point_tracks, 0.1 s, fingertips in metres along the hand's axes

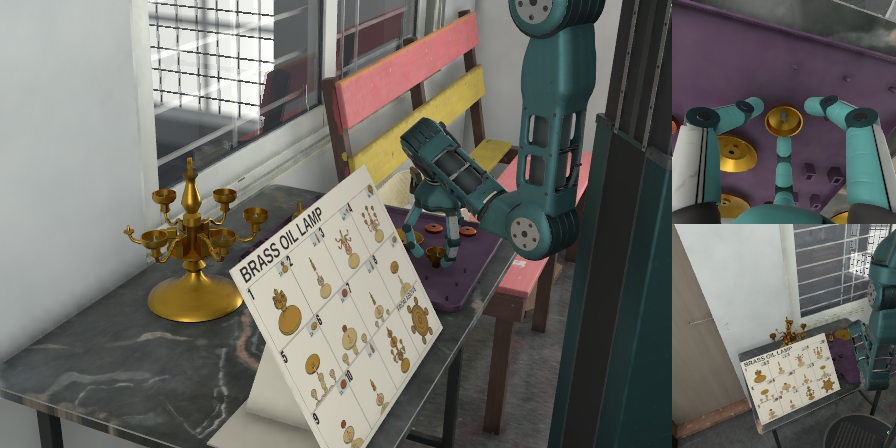R 190 51 1609, -3 92 39, -65 28 -71, 52, tips 0 -34 152, 30 17 152, -29 17 153. Base. Camera 718, 3 -92 -40
0: (441.3, 190.5, 1.562)
1: (447.2, 244.7, 1.634)
2: (425.5, 256.4, 1.583)
3 thumb: (0.000, -0.034, 0.152)
4 index: (0.030, 0.017, 0.152)
5 middle: (-0.029, 0.017, 0.153)
base: (0.000, 0.000, 0.000)

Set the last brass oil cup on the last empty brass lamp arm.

0: (441.3, 190.6, 1.562)
1: (444.8, 246.1, 1.628)
2: (428.2, 255.1, 1.589)
3 thumb: (0.000, -0.024, 0.152)
4 index: (0.021, 0.012, 0.152)
5 middle: (-0.021, 0.012, 0.153)
